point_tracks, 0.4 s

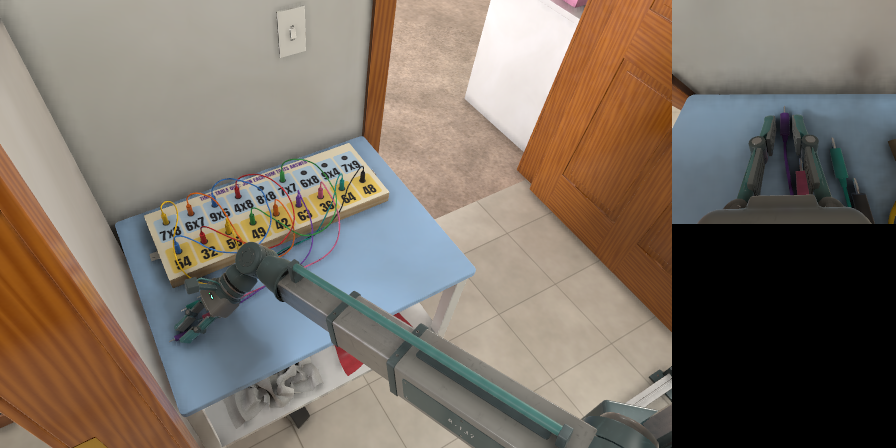R -327 233 1102, -71 68 17, -52 -67 53, 22. Base. Camera 1030, 2 -63 -78
0: (222.0, 293.9, 1.082)
1: (188.3, 337.6, 1.091)
2: (181.4, 322.6, 1.113)
base: (0.000, 0.000, 0.000)

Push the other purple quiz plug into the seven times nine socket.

0: (222.4, 293.9, 1.084)
1: (186.9, 333.6, 1.099)
2: (183.6, 326.4, 1.109)
